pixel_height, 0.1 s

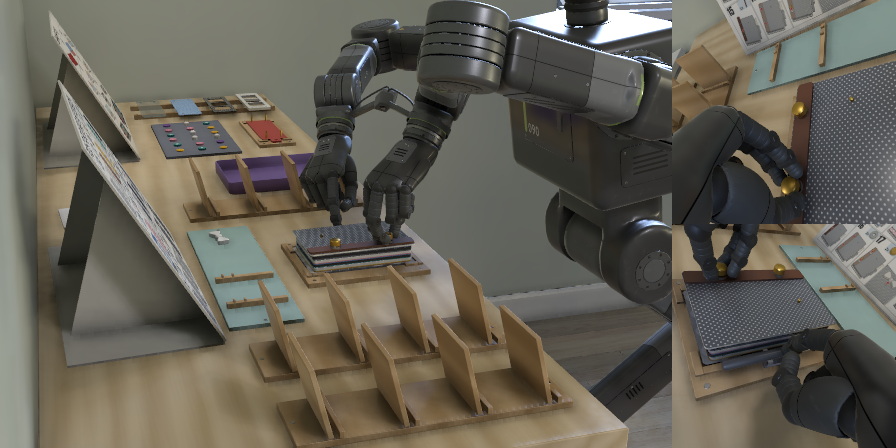R 18 514 1495, 27 95 -17, -46 -3 -89, 0, tips 32 78 94, 28 108 122, 5 40 64, -10 37 59, -22 38 55. L 73 482 1339, 0 100 0, 69 0 72, 10, tips 15 -32 125, 24 -57 126, 6 -59 126, -10 -40 66, -21 -39 60. Base. Camera 531, 0 33 94, 100 0 0

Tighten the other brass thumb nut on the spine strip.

R348219013502499499500t500500500i500499501m500500500r500500501l500500500 L386231050500500500490t500496499i499502499m500502499r500500500l500500500 B500500500
